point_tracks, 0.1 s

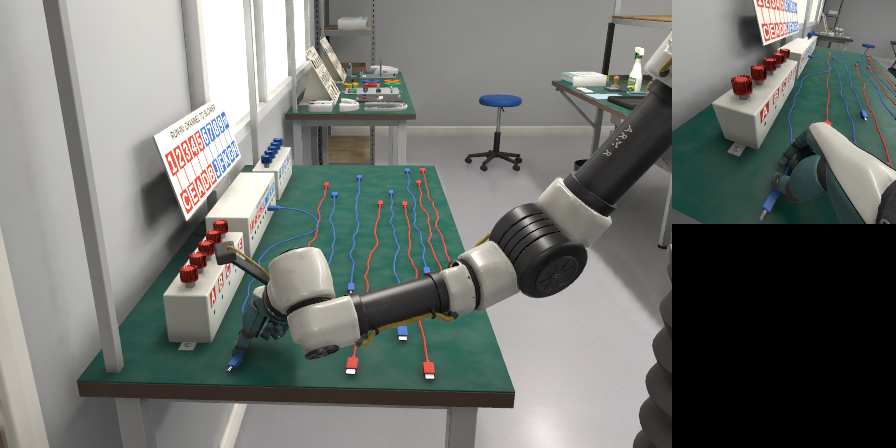R -146 184 923, -49 81 33, 6 -35 94, 3, tips 16 34 124, 16 60 125, 6 44 74, -10 40 66, -21 39 60. Base. Camera 507, -1 -94 -35
0: (275.2, 282.2, 0.884)
1: (238.0, 346.9, 0.913)
2: (241.0, 338.9, 0.934)
3: (0.016, 0.034, 0.124)
4: (0.016, 0.060, 0.125)
5: (0.006, 0.044, 0.074)
6: (-0.010, 0.040, 0.066)
7: (-0.021, 0.039, 0.060)
base: (0.000, 0.000, 0.000)

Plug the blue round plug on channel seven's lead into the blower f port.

0: (276.6, 282.6, 0.884)
1: (239.5, 347.6, 0.912)
2: (242.6, 339.1, 0.935)
3: (0.014, 0.033, 0.125)
4: (0.015, 0.060, 0.125)
6: (-0.010, 0.040, 0.067)
